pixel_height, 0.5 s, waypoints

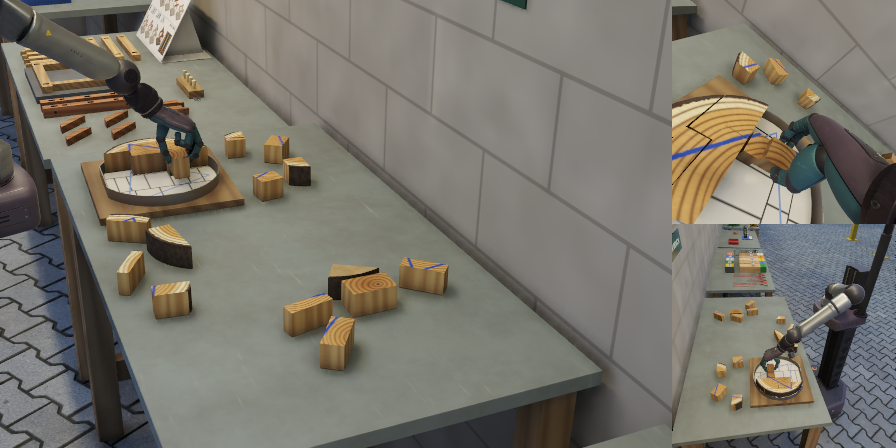R -357 813 2035, 0 100 0, 94 0 35, 31, tips 15 23 124, 23 69 125, 6 69 125, -10 43 56, -22 42 51. Base. Camera 892, 0 44 90, 100 -1 0

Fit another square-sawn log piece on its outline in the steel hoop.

R178161064500500500512t500494500i500507500m500507500r500500501l500499502 B500500500
